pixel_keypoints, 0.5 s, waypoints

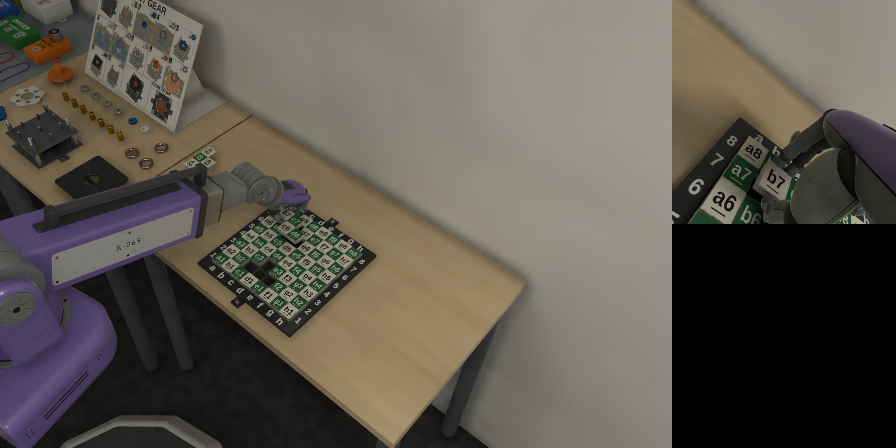R -112 -24 1446, -1 65 76, 66 -57 49, 25, tips 15 27 122, 23 67 123, 6 66 123, -8 28 64, -17 31 56. Base. Camera 1907, 2 -67 -74

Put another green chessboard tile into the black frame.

R447434504447494506456481501t500513496i500495499m499493498r500500499l500500500
